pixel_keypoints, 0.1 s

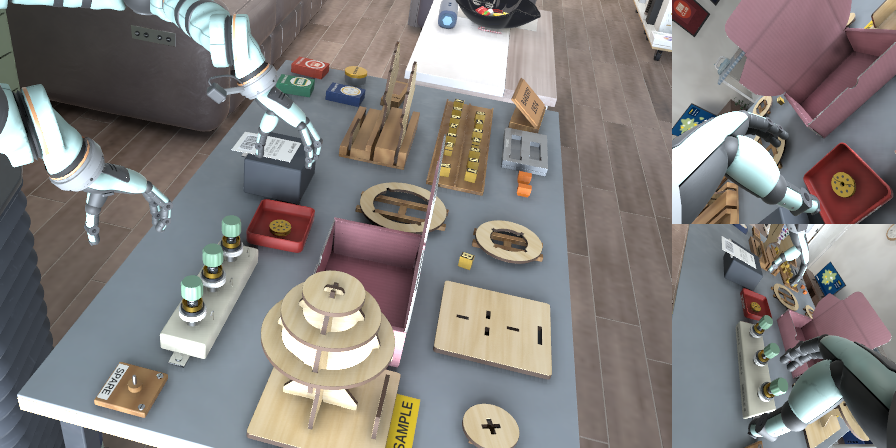R -269 7 887, -10 80 59, 85 -24 47, 70, tips 13 -2 104, 20 81 105, 6 80 105. L -83 -111 1125, -10 80 59, -98 -18 7, 70, tips 12 2 105, 20 -80 105, 5 -80 105. Camera 732, 10 -81 -58

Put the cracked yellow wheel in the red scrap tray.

done
